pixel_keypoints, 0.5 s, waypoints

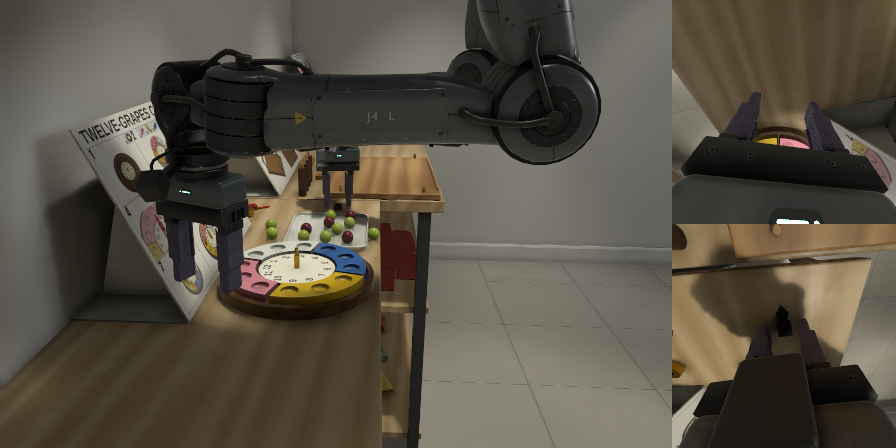R 4 -55 1312, 0 94 33, 100 -2 4, 38. L -152 59 682, 0 94 33, -88 -16 44, 59. Base. Camera 403, 0 -94 -33

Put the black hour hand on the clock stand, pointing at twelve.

R501390502488468502513467502 L364426500 B500500500
